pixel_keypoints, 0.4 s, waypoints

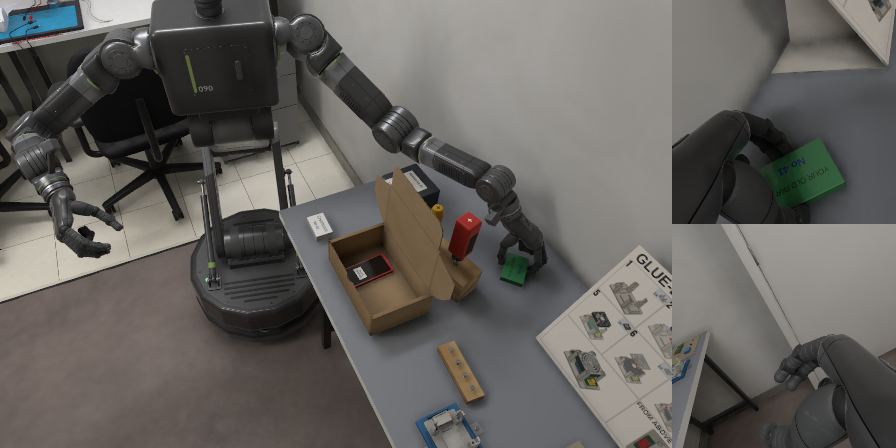R -465 27 1041, 86 42 28, -17 76 -63, 40, tips 15 19 124, 24 74 125, 6 74 125, -10 40 66, -21 39 60. L 447 101 1252, -6 79 61, -91 -30 30, 53, tips 15 -12 125, 24 -80 126, 6 -80 125, -10 -40 66, -21 -39 60. Base. Camera 1033, 1 -65 -76

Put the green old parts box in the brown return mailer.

R215481501282499502267537498t500500500i500500500m500500500r500500499l500500500 L693503501668554498689565503t501484498i499506499m500506499r500500496l501500496 B501499499
